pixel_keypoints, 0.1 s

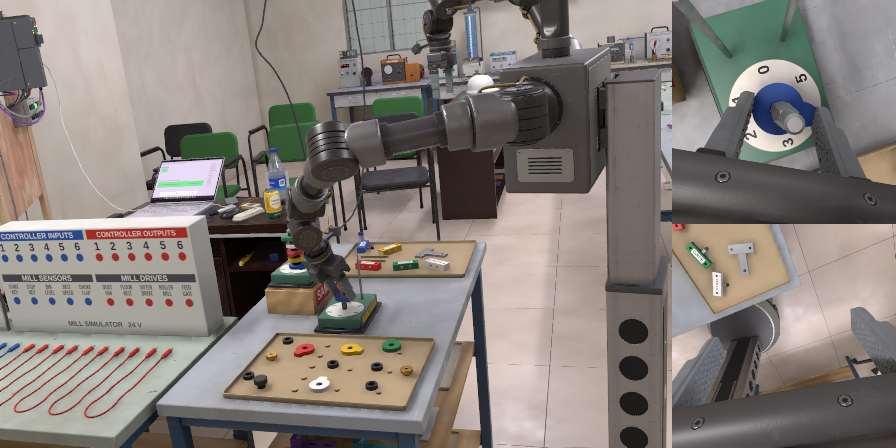R 326 -401 2201, 12 95 27, 45 -30 84, 110. L 17 172 1809, 43 74 52, 67 13 -73, 51. Base. Camera 746, -12 -95 -27

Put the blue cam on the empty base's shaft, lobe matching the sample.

R602242500 L486563504514617507499610500 B500500500
